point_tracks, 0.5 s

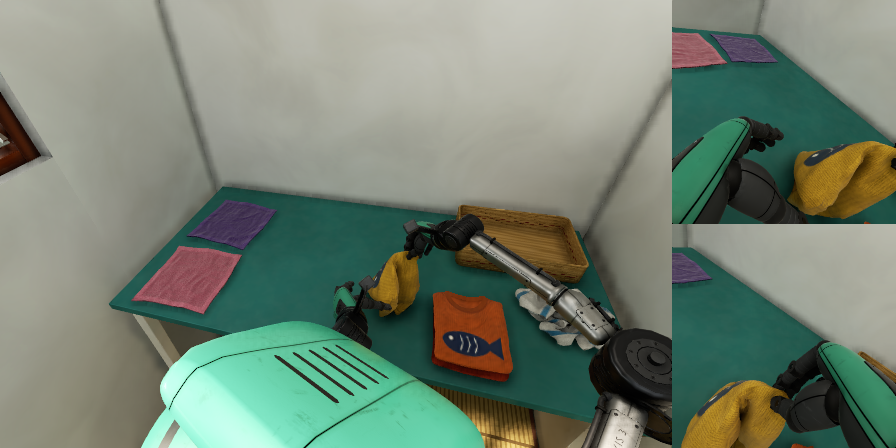R 195 79 887, -24 70 67, -2 -69 72, 0, tips 17 41 123, 22 57 127, 5 55 127, -13 47 122, -27 49 110. L 79 180 842, 63 7 77, 72 32 -62, 96, tips 15 12 123, 21 -106 124, 4 -106 125, -13 -106 122, -28 -104 102. Base. Camera 1651, -4 -78 -62
0: (428.6, 220.7, 0.806)
1: (409.9, 255.9, 0.879)
2: (408.5, 250.1, 0.894)
3: (0.017, 0.041, 0.123)
4: (0.022, 0.057, 0.127)
5: (0.005, 0.055, 0.127)
6: (-0.013, 0.047, 0.122)
7: (-0.027, 0.049, 0.110)
10: (336.5, 300.0, 0.749)
11: (385.5, 306.0, 0.806)
12: (349.2, 285.2, 0.878)
13: (0.015, 0.012, 0.123)
14: (0.021, -0.106, 0.124)
15: (0.004, -0.106, 0.125)
16: (-0.013, -0.106, 0.122)
17: (-0.028, -0.104, 0.102)
base: (0.000, 0.000, 0.000)

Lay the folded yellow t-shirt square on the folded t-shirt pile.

0: (428.6, 220.6, 0.806)
1: (409.8, 255.8, 0.879)
2: (408.5, 250.0, 0.894)
3: (0.021, 0.080, 0.100)
4: (0.019, 0.030, 0.113)
5: (0.005, 0.040, 0.119)
6: (-0.013, 0.048, 0.122)
7: (-0.027, 0.050, 0.110)
10: (344.3, 307.0, 0.740)
11: (392.3, 304.6, 0.804)
12: (352.1, 289.4, 0.870)
13: (0.016, 0.012, 0.123)
17: (-0.028, -0.105, 0.103)
